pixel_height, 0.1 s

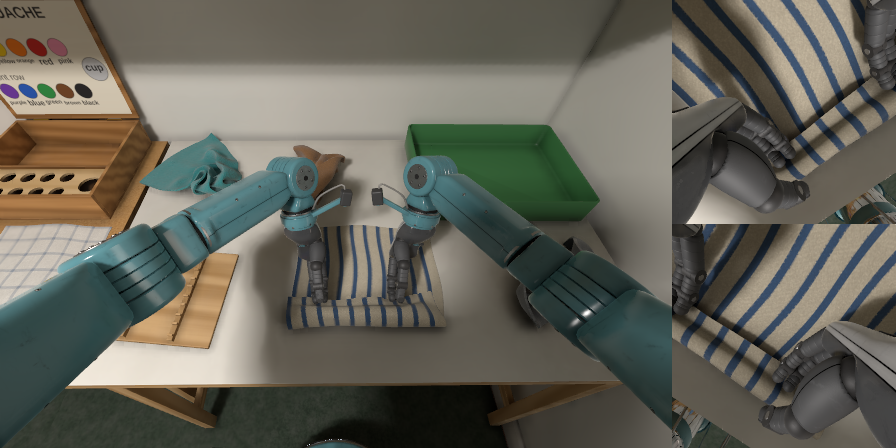R 114 548 269, -15 39 -91, 0 92 40, 28, tips 15 25 124, 21 68 125, 4 68 125. L -29 549 268, 16 39 -91, 0 -92 -40, 28, tips 15 -26 125, 21 -68 126, 4 -68 125. Base. Head 0 52. Camera 597, 0 78 62, 100 0 0

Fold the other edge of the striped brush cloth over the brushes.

R397289053505500500503t500498500i500501500m500502500 L319290051505500500503t500501500i500498500m500498500 B500500500
